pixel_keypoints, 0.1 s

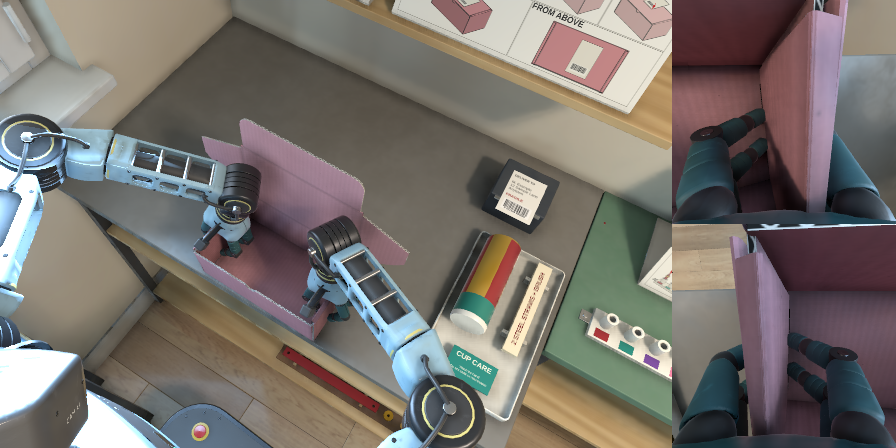R -10 160 954, -3 60 80, -86 -43 29, 5, tips 19 -11 129, 19 10 129, -19 10 129, -19 -12 129. L -239 28 1015, -35 39 85, -77 -64 -3, 5, tips 19 -4 129, 19 -25 129, -19 -25 129, -19 -3 128. Base. Camera 940, 5 -48 -88

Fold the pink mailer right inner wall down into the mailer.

R497578512498629512490622510t500504499i500492497m500494498r500508497 L394482502380514502387522501t500494497i500516495m500512497r500491495 B500500500
